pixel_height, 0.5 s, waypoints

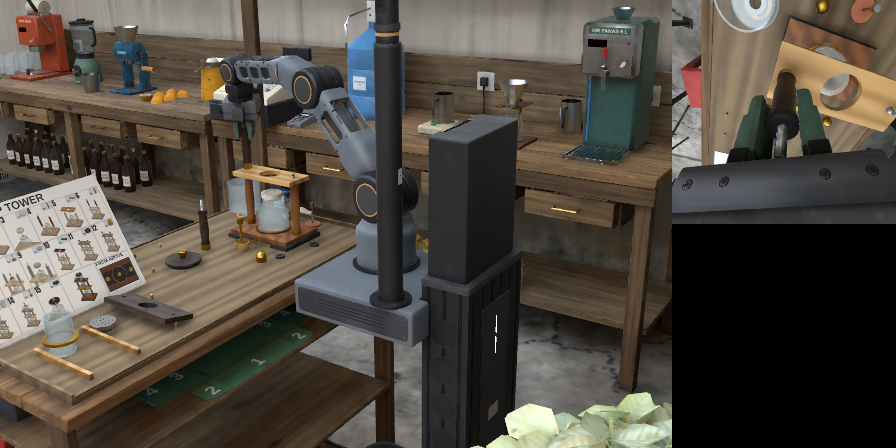R -272 528 2205, 2 98 20, 99 1 -17, 25. Base. Camera 833, -1 34 94, 100 4 0

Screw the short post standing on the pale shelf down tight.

R244132303499498501514 B500500500
